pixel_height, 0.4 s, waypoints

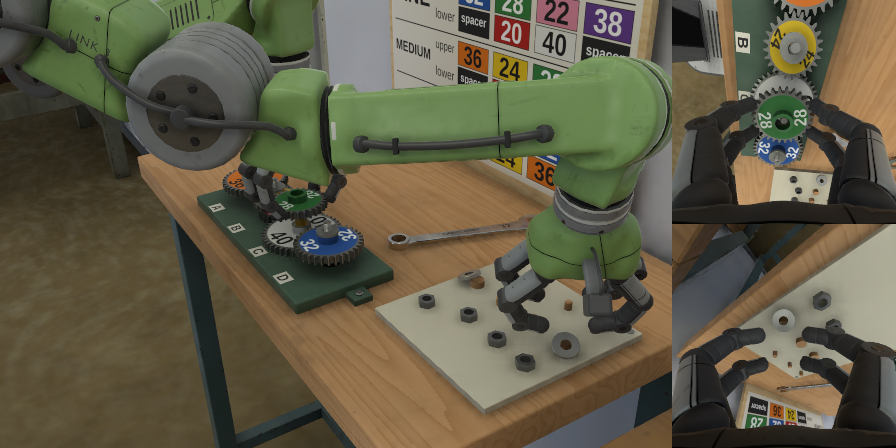R 195 426 584, 3 94 33, -100 0 10, 35, tips 19 -26 130, 18 26 131, -18 25 131, -18 -26 130. L -74 391 817, 0 100 0, 82 0 57, 57, tips 19 35 146, 18 -38 146, -18 -38 146, -18 35 146. Base. Camera 466, -3 47 88, 100 7 0

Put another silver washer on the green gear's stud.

R561321031501493499499t500500500i500500499m500500500r500500500 L298195074500500500485t500475493i500537489m500537489r500465489 B500500500
